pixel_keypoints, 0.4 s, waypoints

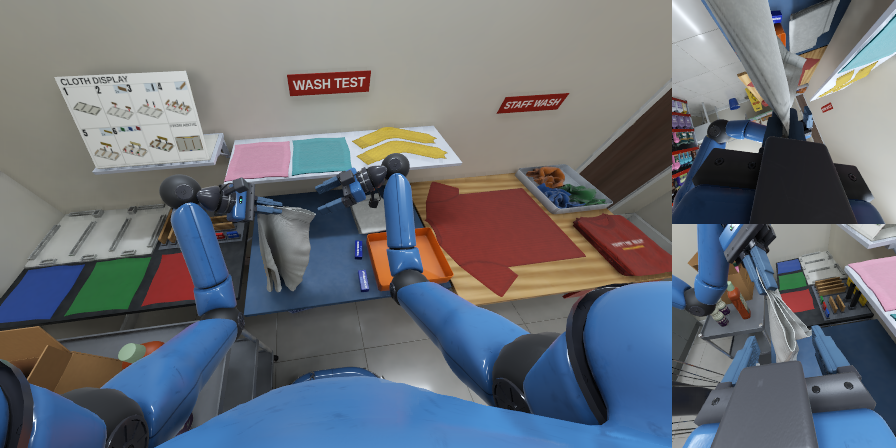R -41 -73 661, -90 35 26, -14 -78 60, 76. L -169 -44 632, 73 10 68, 0 -99 16, 9. Base. Head -6 52. Camera 1752, 0 -62 -79

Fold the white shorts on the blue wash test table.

R509439497475485505472450506 L396464498440470498439481500 B500500500 E500500
